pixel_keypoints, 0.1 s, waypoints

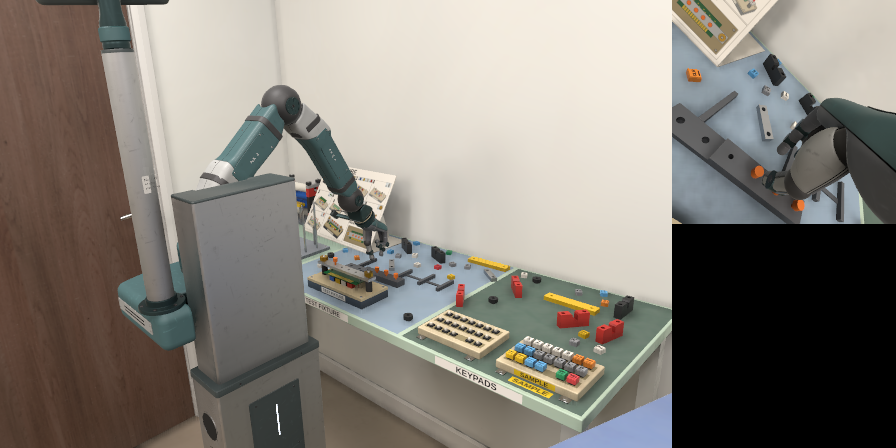R 129 95 1614, 6 95 29, 74 -24 63, 14, tips 15 26 124, 15 67 125, 6 43 74. Base. Camera 1518, -6 -95 -30

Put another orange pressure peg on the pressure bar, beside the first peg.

R538500504535557502544550506t500499500i500500500m500500500 B500500500
